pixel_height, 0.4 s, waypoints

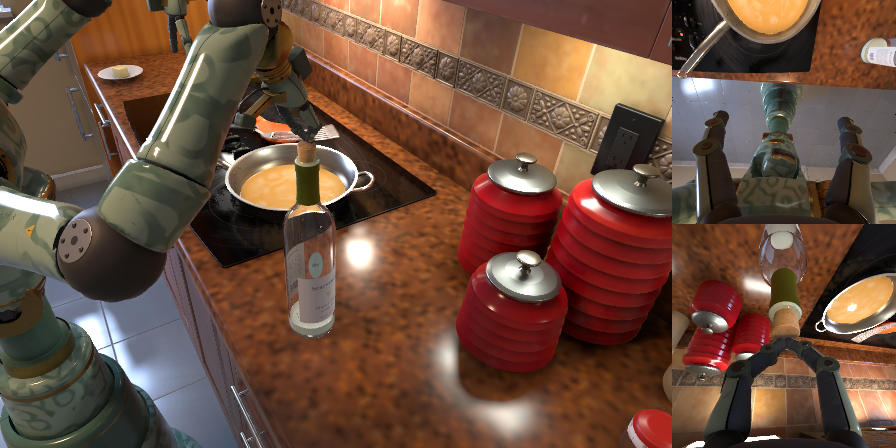R -33 257 532, 29 90 33, -75 0 66, 0, tips 0 -3 96, 0 4 97. L -235 230 752, 0 100 0, 51 0 -86, 83, tips 0 50 96, 0 -49 97. Camera 586, 1 59 81, 100 -1 0

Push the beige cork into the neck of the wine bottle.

R305146314500500500500t500527475i500466461 L181054357500500500500
